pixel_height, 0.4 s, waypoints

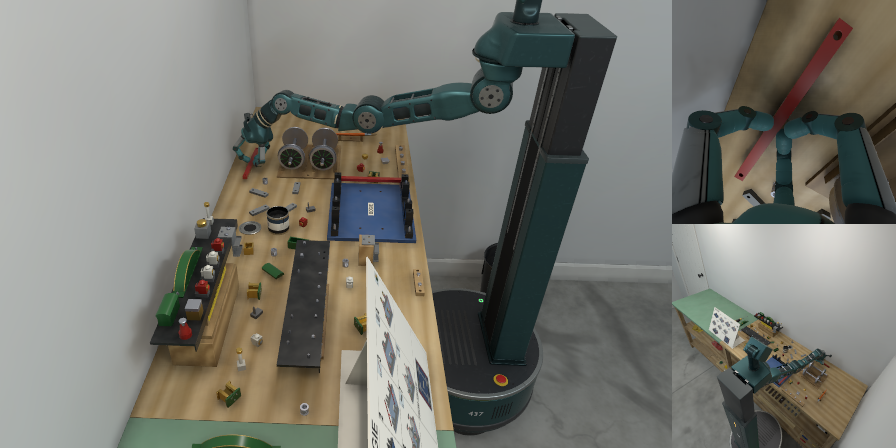R -257 845 1526, -17 98 4, 99 17 -3, 10, tips 0 -22 137, 9 5 132, -7 4 136. Base. Camera 854, 1 58 82, 100 -1 0

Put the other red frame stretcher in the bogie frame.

R253161013500500500490t500509494i497498498m509495492 B500500500
